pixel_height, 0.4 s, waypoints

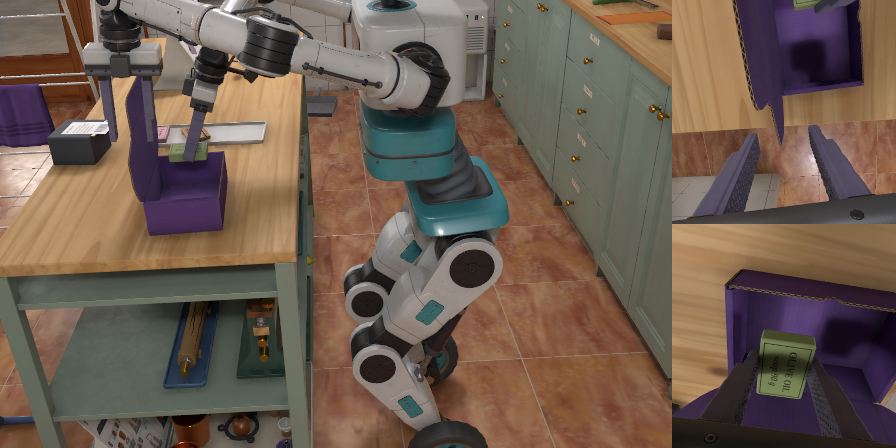R -343 645 1474, -35 94 -3, 8 -1 -100, 53. L -402 524 1281, -7 100 -1, 99 7 9, 56. Base. Camera 762, -2 50 87, 100 4 0

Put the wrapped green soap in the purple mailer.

R185167073500500500494 L131133238 B500500500
